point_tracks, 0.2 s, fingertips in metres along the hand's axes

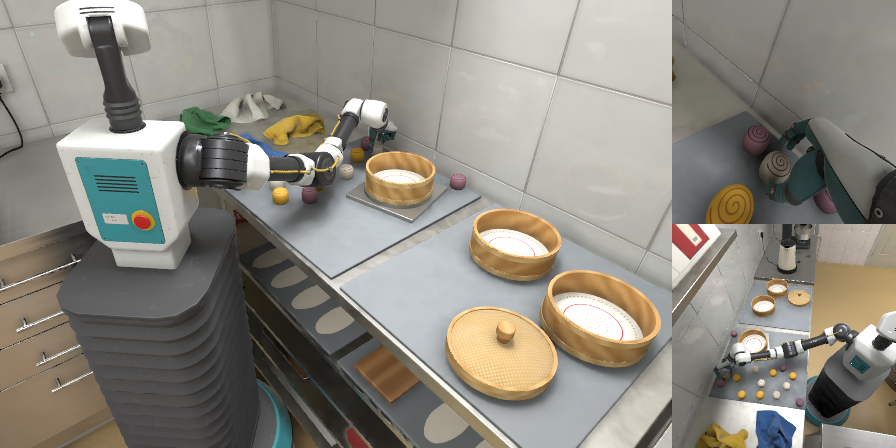R 144 -286 1620, -11 66 75, 54 -59 60, 59, tips 15 10 125, 24 84 126, 6 84 125, -10 40 66, -21 39 60. Base. Camera 759, 1 -82 -58
0: (381.5, 115.0, 1.531)
1: (369.9, 148.5, 1.597)
2: (380.7, 137.7, 1.644)
3 thumb: (0.015, 0.010, 0.125)
4 index: (0.024, 0.084, 0.126)
5 middle: (0.006, 0.084, 0.125)
6 ring: (-0.010, 0.040, 0.066)
7 little: (-0.021, 0.039, 0.060)
base: (0.000, 0.000, 0.000)

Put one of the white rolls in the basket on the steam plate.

0: (381.2, 119.7, 1.541)
1: (369.6, 152.8, 1.607)
2: (380.4, 142.0, 1.654)
6 ring: (-0.010, 0.040, 0.067)
7 little: (-0.021, 0.040, 0.060)
